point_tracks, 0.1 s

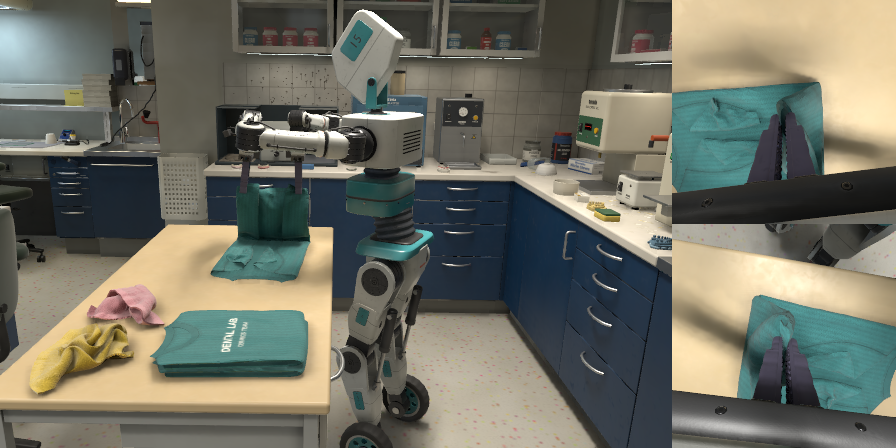R -137 -123 2031, -1 96 26, 1 26 -96, 6. L -340 -127 2036, -16 95 26, -1 -26 96, 6. Base. Camera 1442, 2 -96 -26
0: (297.5, 156.9, 2.000)
1: (297.9, 188.8, 2.044)
2: (297.5, 190.2, 2.019)
10: (246.4, 156.4, 2.005)
11: (243.1, 187.8, 2.048)
12: (242.0, 189.2, 2.023)
base: (0.000, 0.000, 0.000)

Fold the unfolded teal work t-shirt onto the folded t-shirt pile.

0: (297.2, 159.4, 1.976)
1: (297.6, 191.6, 2.020)
2: (297.3, 193.1, 1.994)
10: (245.2, 158.9, 1.980)
11: (242.0, 190.6, 2.024)
12: (240.9, 192.1, 1.998)
